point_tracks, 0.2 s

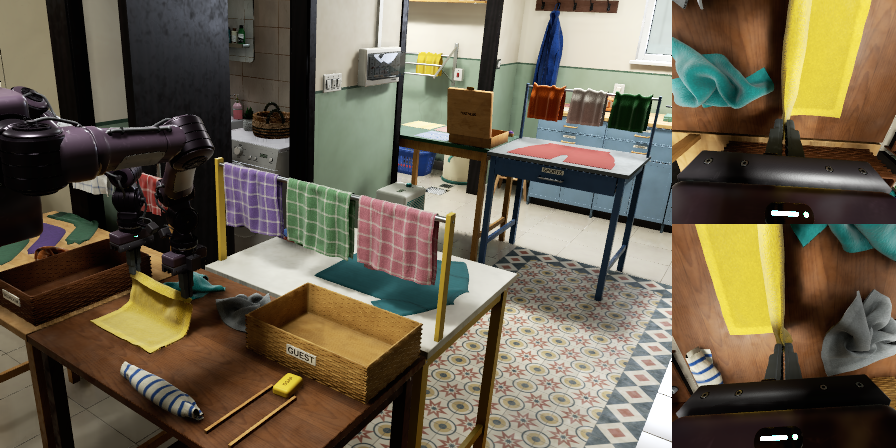R -390 179 1566, -3 94 34, 60 -26 76, 3. L -569 128 1693, -3 94 34, -61 26 -75, 4. Base. Camera 839, 3 -94 -34
0: (183.1, 249.1, 1.525)
1: (182.2, 293.0, 1.558)
2: (189.1, 290.0, 1.575)
10: (129.8, 228.4, 1.652)
11: (129.9, 269.5, 1.684)
12: (137.1, 266.9, 1.702)
base: (0.000, 0.000, 0.000)

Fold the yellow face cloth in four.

0: (179.1, 251.9, 1.517)
1: (178.7, 295.8, 1.551)
2: (184.8, 293.1, 1.566)
10: (125.5, 230.9, 1.643)
11: (125.9, 272.0, 1.676)
12: (132.7, 269.6, 1.692)
